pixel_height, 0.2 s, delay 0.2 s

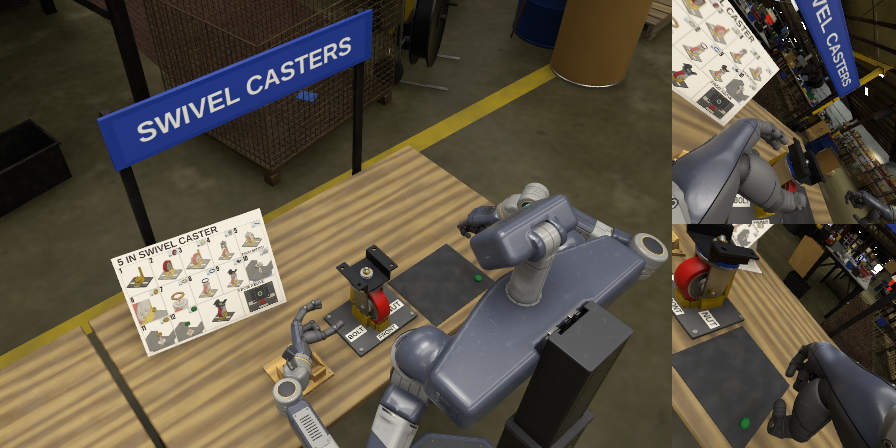R 388 1284 1172, -1 100 0, -86 0 52, 20, tips 17 23 107, 17 71 108, 6 43 74, -10 40 66, -21 39 59. L -32 1237 886, 76 0 64, 64 -10 -76, 70, tips 15 -4 125, 24 -89 126, 7 -89 125, -10 -40 66, -21 -39 59. Base. Camera 1472, -1 72 70, 100 1 0

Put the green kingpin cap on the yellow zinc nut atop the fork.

R477246157500496499501t500500500i500500500m500500499r500500500l500500500 L326314234500500500501t500500500i500500500m500500500r500499500l500500500 B500500500
